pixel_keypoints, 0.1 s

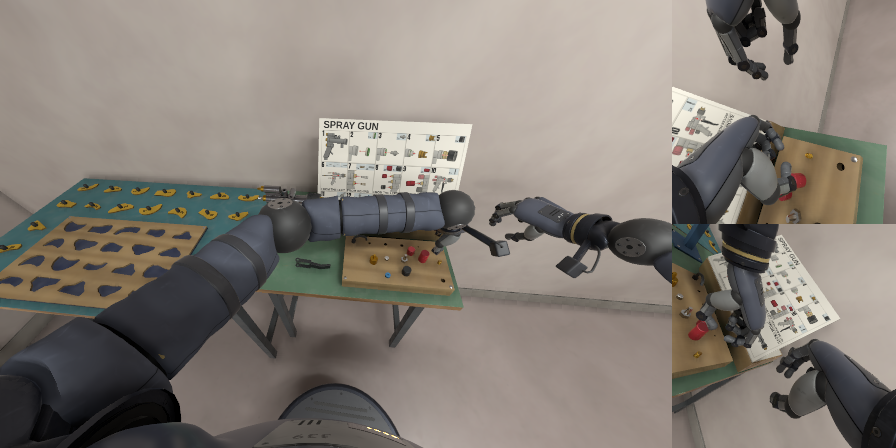R 419 10 560, 4 31 95, -51 -81 28, 30, tips 15 24 125, 24 69 126, 6 69 125, -10 40 66, -22 39 59. L 286 64 609, -10 65 75, -75 44 -49, 10, tips 17 -30 107, 17 -65 108, 6 -44 74, -10 -40 66, -21 -39 60. Base. Camera 1394, 0 -67 -74

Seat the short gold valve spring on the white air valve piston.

R705479500674519498657491502t500500500i499501500m500500500r500500500l500500500 L630507503602545520607539510i500500500m500500500r500500500l500500500 B500500500
